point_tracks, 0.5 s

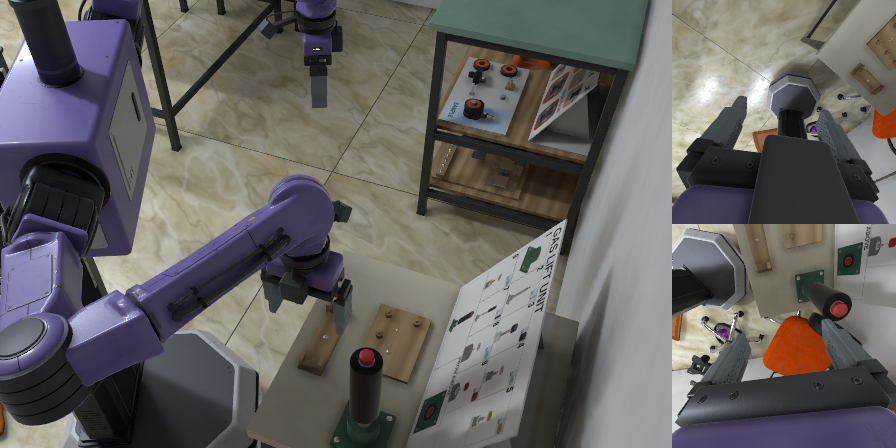R -39 126 983, 2 69 73, 92 26 -28, 94. L -34 -263 1284, 1 69 73, 6 73 -68, 94. Base. Camera 1106, -1 -68 -73
0: (303.2, 256.3, 0.896)
1: (272.2, 299.0, 0.999)
2: (344.3, 322.6, 0.967)
10: (315.3, 26.7, 1.197)
11: (318.4, 101.9, 1.245)
12: (316.1, 66.4, 1.323)
base: (0.000, 0.000, 0.000)

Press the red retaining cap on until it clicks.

0: (287.9, 250.9, 0.901)
1: (257.8, 293.5, 1.003)
2: (329.1, 317.3, 0.973)
10: (315.6, 26.8, 1.197)
11: (318.7, 102.0, 1.246)
12: (316.3, 66.5, 1.324)
